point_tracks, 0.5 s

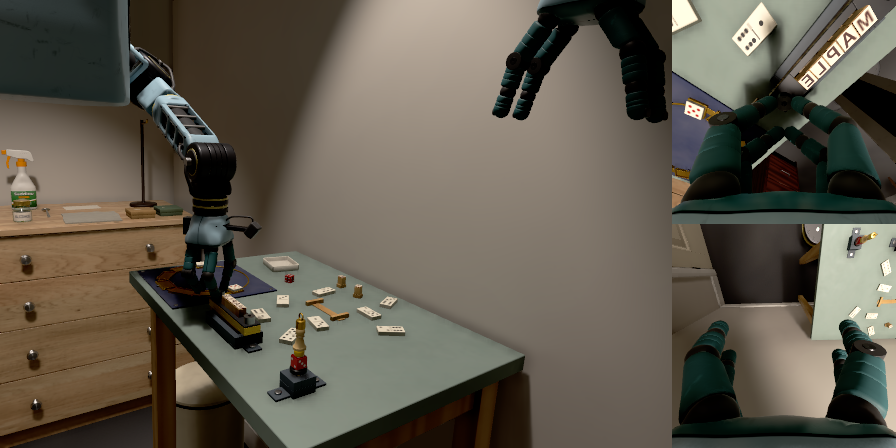R 230 -115 448, -6 98 20, -58 -20 79, 112, tips 19 -66 131, 19 66 131, -19 66 131, -19 -66 131. L -224 112 819, -6 98 20, -23 18 -96, 13, tips 19 15 131, 19 -15 131, -19 -7 128, -19 8 128. Base. Camera 343, 6 -98 -20
0: (592.9, -29.1, 0.424)
1: (647.4, 104.5, 0.396)
2: (511.5, 105.4, 0.500)
3: (0.019, -0.066, 0.131)
4: (0.019, 0.066, 0.131)
5: (-0.019, 0.066, 0.131)
6: (-0.019, -0.066, 0.131)
10: (209.4, 219.9, 0.795)
11: (204.2, 289.0, 0.803)
12: (213.4, 283.2, 0.834)
13: (0.019, 0.015, 0.131)
14: (0.019, -0.015, 0.131)
15: (-0.019, -0.007, 0.128)
16: (-0.019, 0.008, 0.128)
base: (0.000, 0.000, 0.000)

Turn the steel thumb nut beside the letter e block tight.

0: (593.6, -29.2, 0.424)
1: (647.8, 104.5, 0.396)
2: (511.8, 105.3, 0.499)
10: (222.9, 218.8, 0.809)
11: (216.4, 283.5, 0.833)
12: (227.3, 284.4, 0.832)
13: (0.019, 0.013, 0.130)
14: (0.019, -0.010, 0.129)
15: (-0.019, -0.011, 0.129)
16: (-0.019, 0.012, 0.129)
